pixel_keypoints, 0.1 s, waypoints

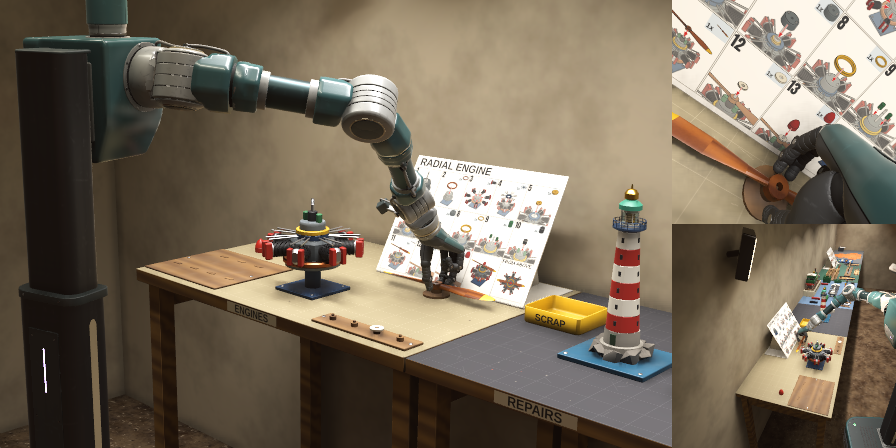R 222 128 2183, -1 98 21, 72 -14 68, 33, tips 15 22 124, 24 71 126, 6 71 126, -10 40 66, -21 39 59. Base. Camera 1433, 0 -98 -22

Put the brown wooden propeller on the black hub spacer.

R601507500593589501606583499t500503500i500497500m500497500r500500499l499500499 B500500500
